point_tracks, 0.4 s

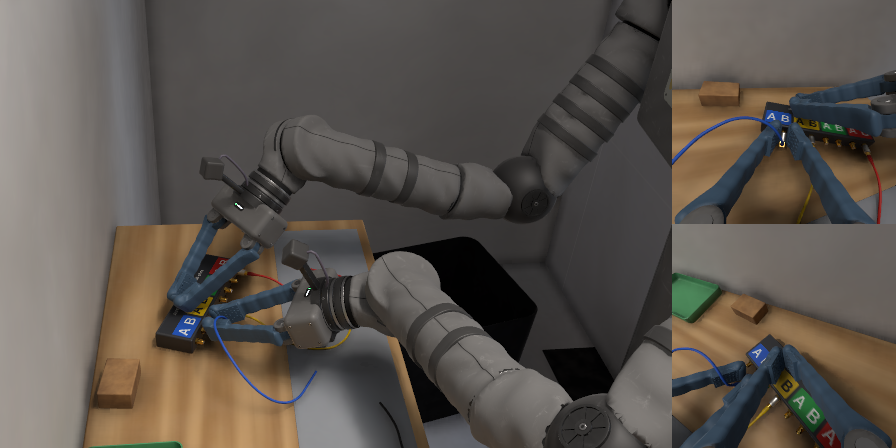R -200 97 1051, -61 79 -7, -66 -46 60, 0. L -150 126 1028, -90 18 39, 23 -56 79, 8. Camera 721, 6 -83 -56
0: (238.8, 224.8, 1.059)
1: (185.9, 301.2, 1.045)
2: (177.6, 293.4, 1.057)
10: (300.5, 308.6, 0.981)
11: (221.0, 314.3, 1.039)
12: (213.5, 328.5, 1.017)

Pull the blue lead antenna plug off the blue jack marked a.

0: (238.4, 237.6, 1.069)
1: (187.6, 314.4, 1.056)
2: (179.3, 306.5, 1.068)
10: (270.9, 290.6, 0.957)
11: (193.9, 312.5, 1.013)
12: (189.8, 324.2, 0.998)
